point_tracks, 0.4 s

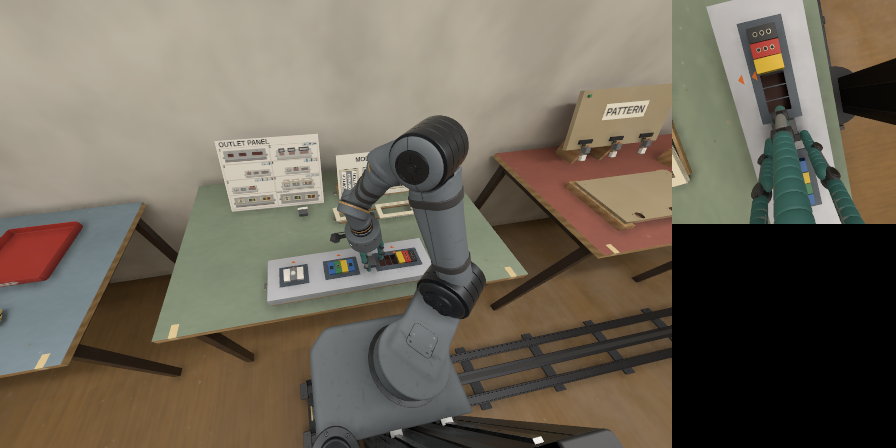R 122 122 779, 26 57 78, 62 52 -58, 53. Base. Camera 762, 0 -63 -78
0: (365.0, 240.7, 0.685)
1: (362.9, 251.9, 0.800)
2: (377.9, 264.8, 0.758)
base: (0.000, 0.000, 0.000)

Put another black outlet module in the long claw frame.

0: (371.0, 237.3, 0.678)
1: (369.9, 249.0, 0.792)
2: (384.9, 261.3, 0.749)
